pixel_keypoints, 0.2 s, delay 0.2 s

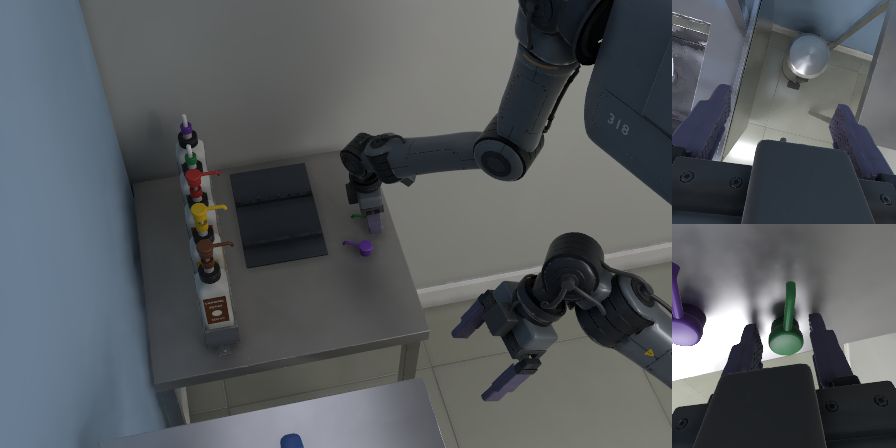R 82 -12 1889, 15 61 78, -12 -77 62, 46. L 199 192 1204, -47 66 58, -31 -74 59, 94. Base. Camera 2243, 0 -62 -78

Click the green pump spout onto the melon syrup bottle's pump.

R530438500538497506535483494 L692625500 B500500500
